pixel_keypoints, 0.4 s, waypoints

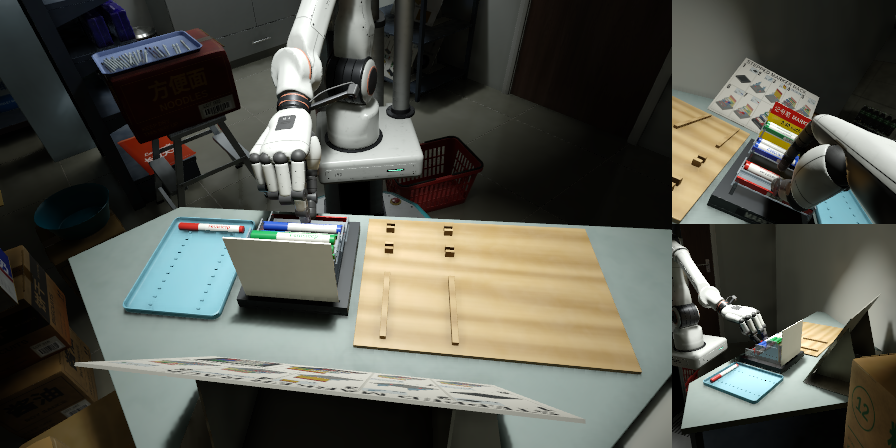R -53 -21 775, 14 95 27, -23 30 -93, 4, tips 21 48 177, 22 85 178, 9 61 102, -14 56 88, -30 55 82. Base. Camera 593, -7 -72 -69

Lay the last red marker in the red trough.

R455361489468457493464464486t500500500i500500500m500500503r500500505l500500502 B500500500
